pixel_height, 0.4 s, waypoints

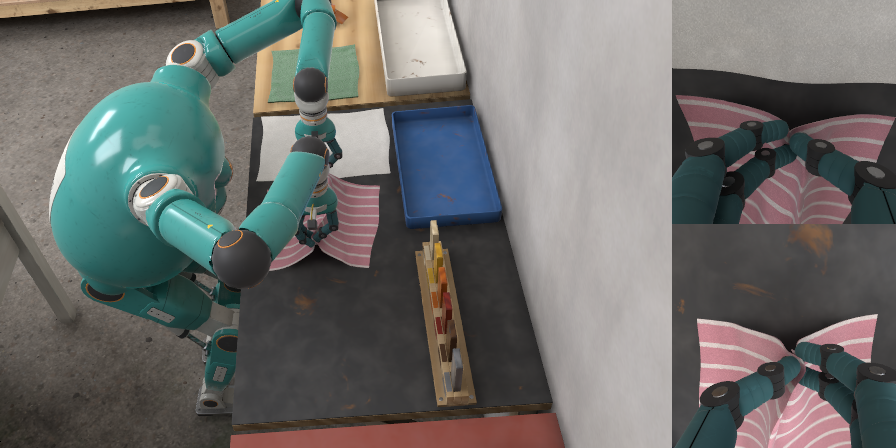R -124 1124 988, -2 100 -1, -100 -2 -1, 0, tips 0 4 142, 12 17 145, -12 17 145. L -128 1124 1205, -2 100 -2, 100 2 2, 0, tips 0 13 143, 12 -5 142, -12 4 145. Base. Camera 1201, -6 74 67, 100 8 0

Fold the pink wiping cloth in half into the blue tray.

R324224107500500500500t500507496i500491497m500491497 L323155107t500492496i500501500m500508496 B500500500
